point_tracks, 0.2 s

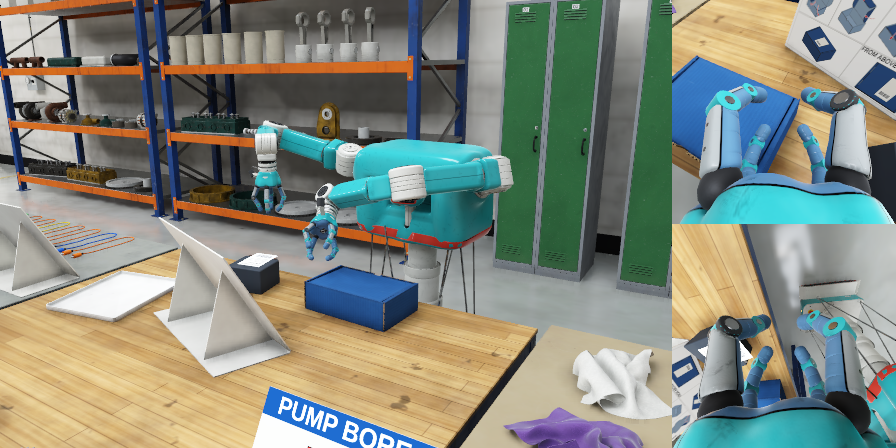R -221 -53 1966, 2 97 26, 100 -1 -4, 42, tips 0 -28 123, 28 0 123, 0 28 123, -28 0 123. L -48 75 1643, -14 71 -69, -78 -51 -37, 52, tips 0 33 123, 33 0 123, 0 -33 123, -33 0 123. Base. Camera 1454, -2 -96 -26
0: (266.7, 171.5, 1.935)
1: (259.2, 207.3, 1.968)
2: (277.9, 207.0, 1.965)
3: (0.000, -0.028, 0.123)
4: (0.028, 0.000, 0.123)
5: (0.000, 0.028, 0.123)
6: (-0.028, 0.000, 0.123)
10: (324.5, 219.3, 1.725)
11: (307.4, 243.5, 1.629)
12: (327.9, 256.3, 1.656)
13: (0.000, 0.033, 0.123)
14: (0.033, 0.000, 0.123)
15: (0.000, -0.033, 0.123)
16: (-0.033, 0.000, 0.123)
base: (0.000, 0.000, 0.000)

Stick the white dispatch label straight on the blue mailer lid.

0: (266.9, 171.3, 1.936)
1: (259.5, 207.0, 1.969)
2: (278.0, 206.8, 1.967)
3: (0.000, -0.029, 0.123)
4: (0.028, 0.000, 0.124)
5: (0.000, 0.027, 0.123)
10: (324.6, 219.1, 1.725)
11: (307.5, 243.2, 1.630)
12: (328.1, 256.1, 1.656)
14: (0.032, 0.000, 0.123)
base: (0.001, 0.005, -0.107)
